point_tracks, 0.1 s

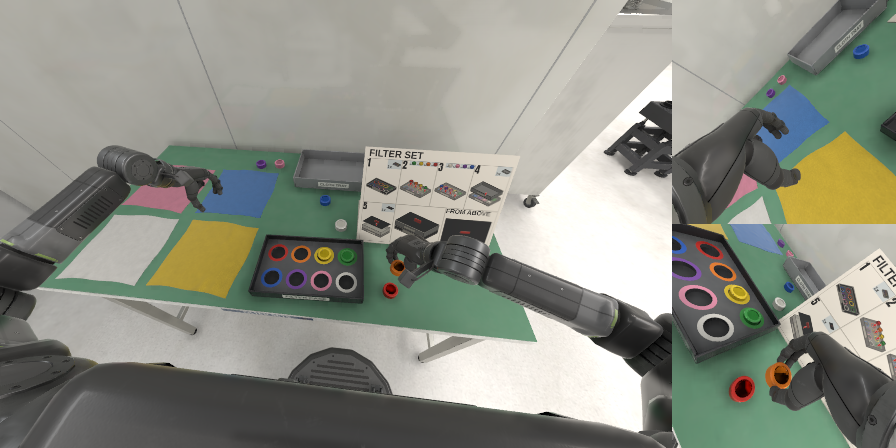R 171 115 611, 0 62 79, -42 -72 56, 36, tips 15 20 124, 24 71 125, 7 71 125, -10 42 56, -22 42 51. L -377 -75 668, 0 62 79, -27 76 -59, 58, tips 15 -10 125, 24 -83 125, 7 -84 125, -10 -40 66, -21 -39 59. Base. Head 6 52. Camera 632, 0 -61 -79
0: (409.3, 240.6, 0.517)
1: (403.8, 273.6, 0.595)
2: (392.1, 256.8, 0.627)
3: (0.015, 0.020, 0.124)
4: (0.024, 0.071, 0.125)
5: (0.007, 0.071, 0.125)
6: (-0.010, 0.042, 0.056)
7: (-0.022, 0.042, 0.051)
10: (187.4, 165.0, 0.573)
11: (200.3, 207.4, 0.645)
12: (216.1, 189.2, 0.691)
13: (0.015, -0.010, 0.125)
14: (0.024, -0.083, 0.125)
15: (0.007, -0.084, 0.125)
16: (-0.010, -0.040, 0.066)
17: (-0.021, -0.039, 0.059)
base: (0.000, 0.000, 0.000)
head: (0.105, 0.906)

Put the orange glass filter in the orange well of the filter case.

0: (388.6, 236.3, 0.524)
1: (384.7, 266.7, 0.608)
2: (376.3, 255.0, 0.630)
3: (0.017, 0.035, 0.121)
4: (0.023, 0.063, 0.123)
5: (0.006, 0.063, 0.123)
6: (-0.010, 0.043, 0.056)
7: (-0.021, 0.041, 0.052)
10: (187.5, 165.0, 0.573)
11: (200.3, 207.5, 0.645)
12: (216.2, 189.2, 0.691)
15: (0.007, -0.083, 0.125)
head: (0.107, 0.905)
